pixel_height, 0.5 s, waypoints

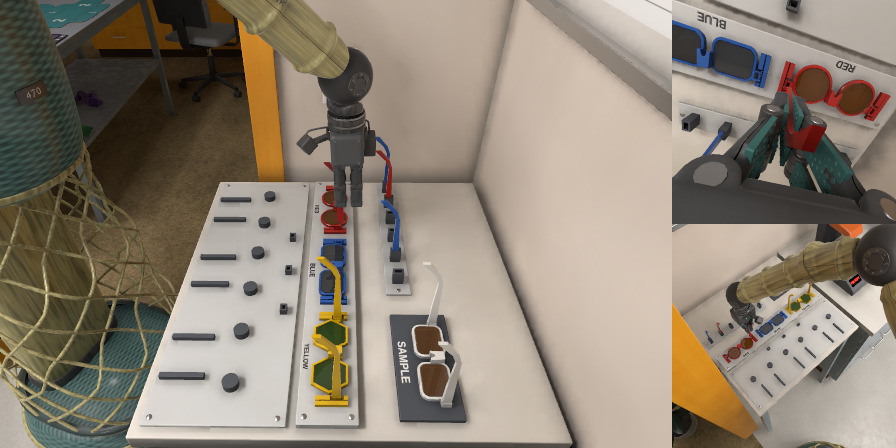R 22 504 690, 4 100 -1, 1 1 100, 4. Base. Camera 592, 0 64 77, 100 0 0

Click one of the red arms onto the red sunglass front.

R346203070501501503496 B500500500
